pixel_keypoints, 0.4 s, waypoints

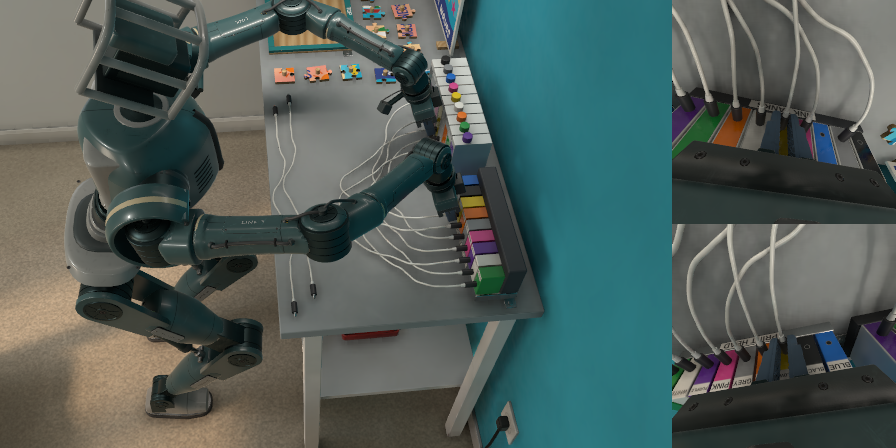R 252 -25 1617, 30 52 80, -12 -81 58, 11. L 224 -231 1763, 31 52 80, -11 -81 57, 11. Base. Camera 1348, 3 -58 -81

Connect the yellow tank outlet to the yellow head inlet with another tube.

R603435499614494497610469502 L581305500590343502594365497 B499500500
